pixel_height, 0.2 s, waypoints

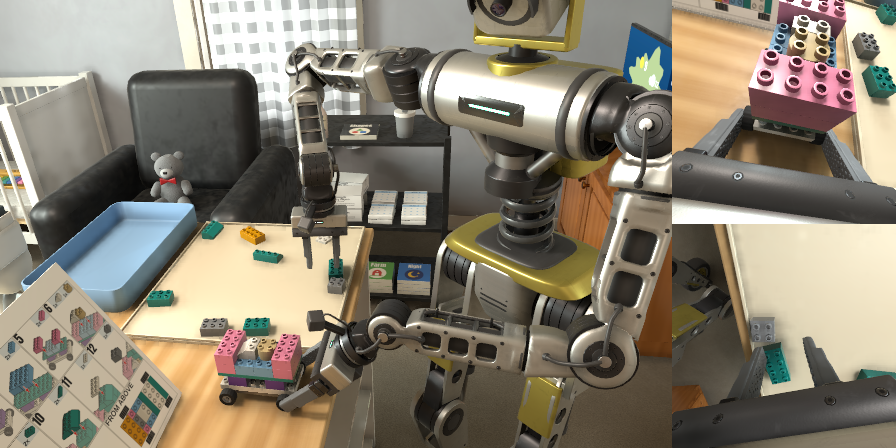R -64 616 994, 0 100 0, -100 0 3, 45. L -106 664 694, -75 64 13, 18 0 98, 89. Base. Camera 686, -3 47 88, 100 6 0

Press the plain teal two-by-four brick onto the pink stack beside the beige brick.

R331255062500498500500 L295382020500500500481 B500500500
